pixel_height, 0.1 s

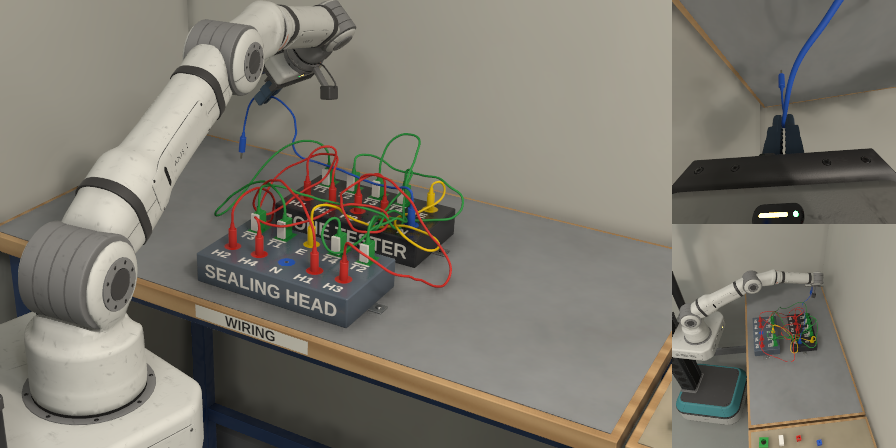R -123 648 1889, -55 73 42, -62 -1 -79, 3. Base. Camera 805, 1 43 90, 100 -2 0

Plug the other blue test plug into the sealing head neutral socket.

R259096156501493501501 B500500500
